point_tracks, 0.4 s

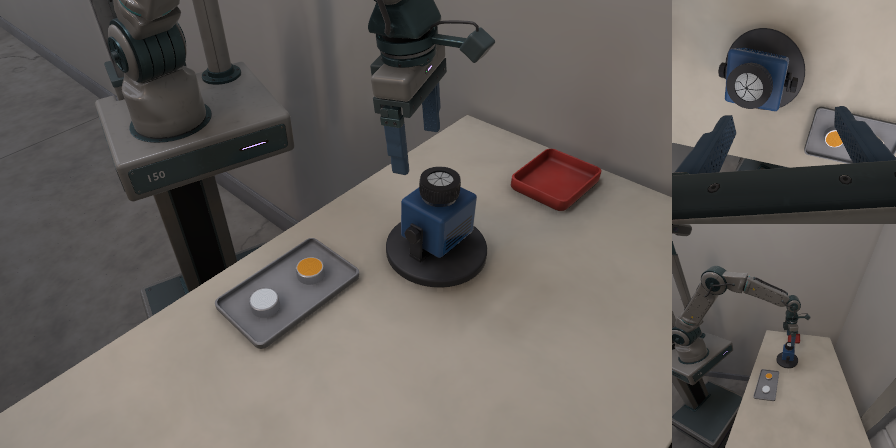R 105 -106 726, 17 74 65, -49 63 -60, 90. Camera 637, -7 -75 -66
0: (407.7, 55.2, 0.648)
1: (432.0, 119.5, 0.759)
2: (397.5, 165.8, 0.694)

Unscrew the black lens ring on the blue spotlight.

0: (452.4, 46.5, 0.666)
1: (461.1, 113.2, 0.779)
2: (432.9, 154.8, 0.709)
